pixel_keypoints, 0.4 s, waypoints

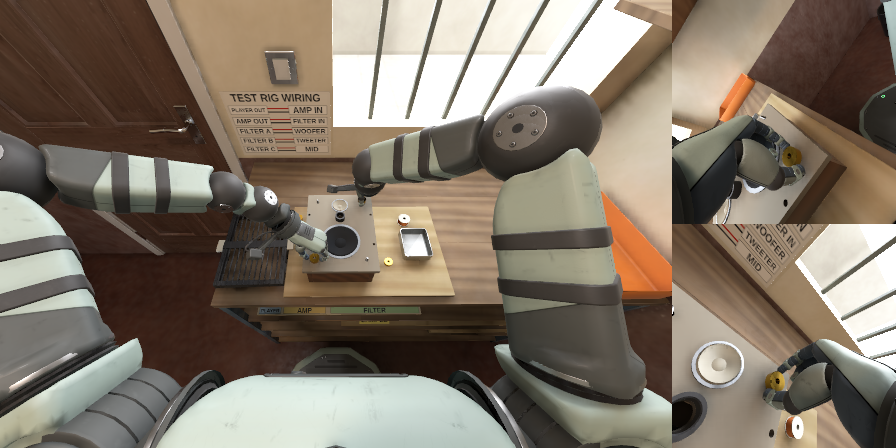R 78 -77 675, 0 57 82, 20 -80 56, 15, tips 12 20 104, 13 59 105, 6 37 62, -8 34 55. L -55 85 564, -1 58 82, -99 -12 8, 15, tips 13 -20 104, 12 -59 105, 6 -36 62, -8 -34 55. Base. Head 0 55. Camera 636, 0 -57 -82

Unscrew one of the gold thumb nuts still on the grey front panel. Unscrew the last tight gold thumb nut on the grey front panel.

R529416501519466504530456499t500500500i500500500m500500499r500500500 L473510497473540511483557484t500500500i500501500m500500501r500500500 B500500500
